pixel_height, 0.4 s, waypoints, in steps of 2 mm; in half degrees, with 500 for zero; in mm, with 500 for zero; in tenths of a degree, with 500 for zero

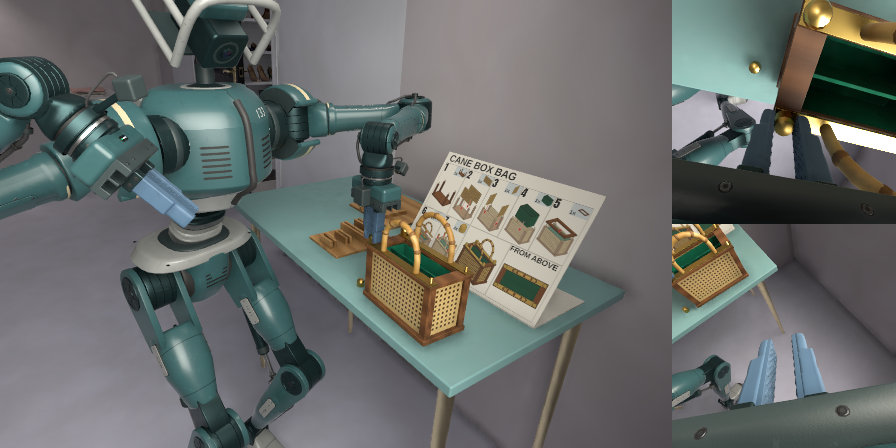R -186 203 497, 70 71 7, 12 -1 -99, 17. L 88 384 832, 0 100 0, 53 0 -85, 18. Base. Camera 1321, 1 40 92, 100 -2 0

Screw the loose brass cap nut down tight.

L372234469500609500495 B500500500
